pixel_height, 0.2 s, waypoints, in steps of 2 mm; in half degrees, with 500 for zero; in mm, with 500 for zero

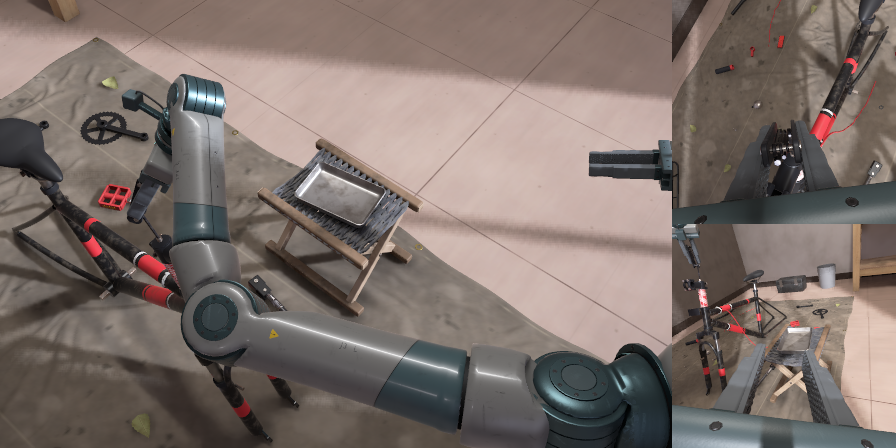R 534 1010 878, -94 26 24, 31 33 89, 45. L -334 908 693, -51 85 -8, 10 16 98, 28. Camera 1596, 1 81 58, 100 -1 0

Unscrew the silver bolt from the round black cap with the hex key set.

R594163293 L140201344490463506472
